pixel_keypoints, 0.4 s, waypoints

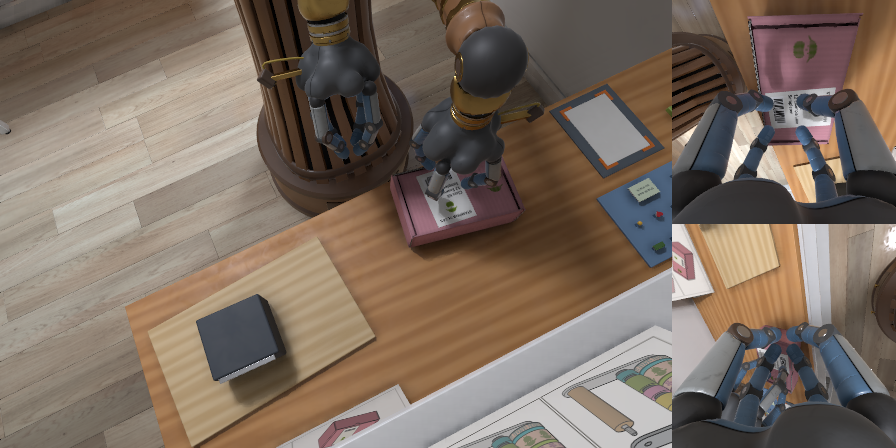R 23 -142 724, 17 74 66, 58 -61 53, 18, tips 0 -19 179, 19 0 179, 0 19 179, -19 0 179. L 207 -97 758, 8 34 94, 84 49 -25, 54, tips 0 38 180, 35 0 179, 0 -35 179, -39 2 180. Base. Camera 1601, -7 -33 -94

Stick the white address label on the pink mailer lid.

R494282454498391466512370469t500500500i500500500m500501500r500500500 L676329455669408458634383458t500497498i501499500m500500500r504498499 B500500500
